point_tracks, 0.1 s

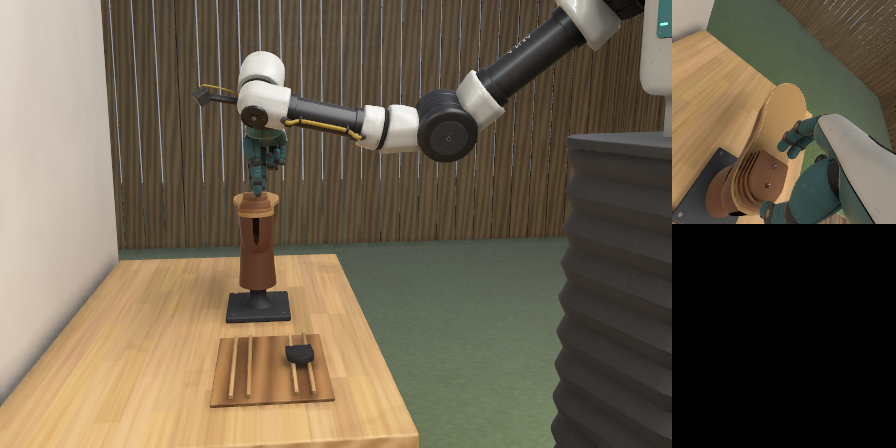R -145 -71 1257, 1 98 22, -10 -22 97, 58, tips 15 10 124, 24 83 125, 6 83 125, -9 40 63, -22 40 55. Base. Camera 420, 0 -98 -20
0: (254.5, 119.7, 1.231)
1: (256.5, 188.4, 1.219)
2: (257.1, 181.5, 1.295)
3: (0.015, 0.010, 0.124)
4: (0.024, 0.083, 0.125)
5: (0.006, 0.083, 0.125)
6: (-0.009, 0.040, 0.063)
7: (-0.022, 0.040, 0.055)
base: (0.000, 0.000, 0.000)

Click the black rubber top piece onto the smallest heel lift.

0: (263.8, 116.1, 1.212)
1: (255.0, 185.8, 1.209)
2: (257.0, 175.8, 1.283)
3: (0.015, 0.011, 0.124)
4: (0.023, 0.083, 0.126)
5: (0.006, 0.082, 0.125)
6: (-0.009, 0.040, 0.065)
7: (-0.022, 0.040, 0.057)
